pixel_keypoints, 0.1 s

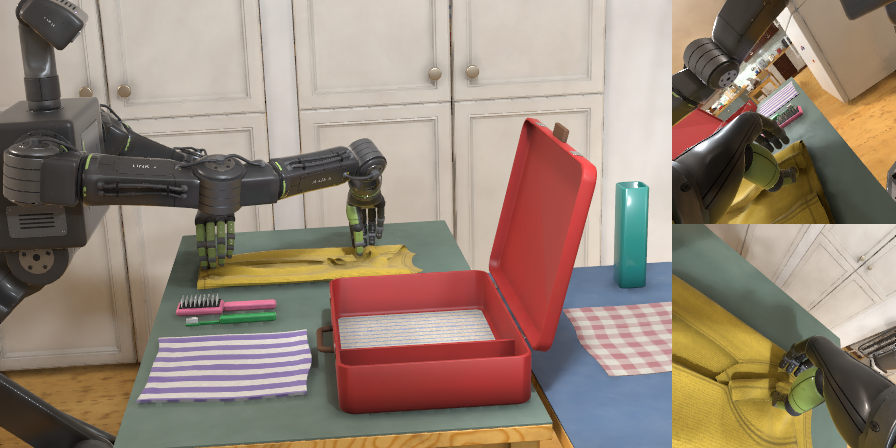R 46 43 2131, 4 97 25, -2 -25 97, 36, tips 15 21 124, 21 72 125, 4 73 125, -13 72 122, -28 75 109. L -249 77 2069, 7 99 -11, -2 12 99, 36, tips 15 -21 124, 21 -72 125, 4 -72 125, -12 -73 121, -28 -75 109. Base. Camera 672, -5 -96 -28

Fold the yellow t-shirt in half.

R517449495520540501519527498t500499500i500500500m500501500r499499500l500500500 L370461498374553502371551499t500501500i500499500m500500500r500500500l500500500 B500500500
